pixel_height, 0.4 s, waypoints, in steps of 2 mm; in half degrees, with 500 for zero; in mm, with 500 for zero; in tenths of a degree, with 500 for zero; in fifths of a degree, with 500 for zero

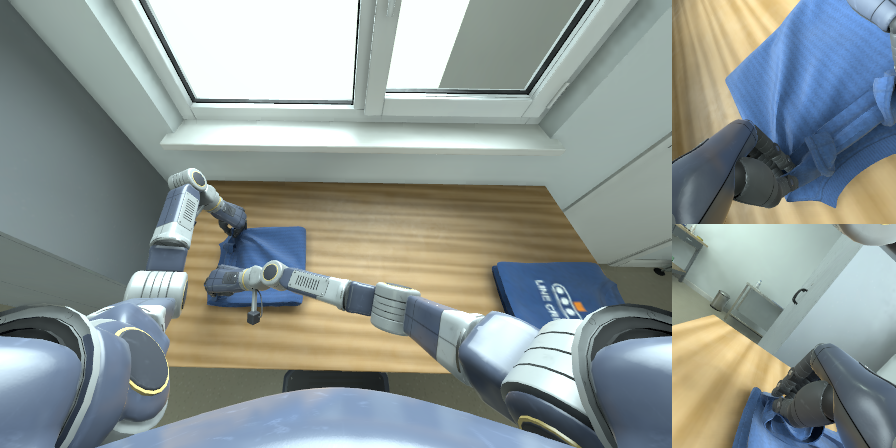R -357 674 204, -53 85 1, -85 -53 4, 0, tips 13 39 125, 21 51 126, 1 51 125, -13 47 122, -28 49 109. L -360 673 413, -34 94 0, -94 -34 0, 1, tips 16 -36 125, 21 -53 126, 1 -51 125, -12 -47 122, -28 -49 109. Base. Head 0 56. Camera 1518, 0 83 56, 100 0 0

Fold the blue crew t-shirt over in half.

R216291424500500500501t507539479i498477489m503490494r500501500l500501500 L233232424500500500499t504461480i498524489m503510495r500500500l500500500
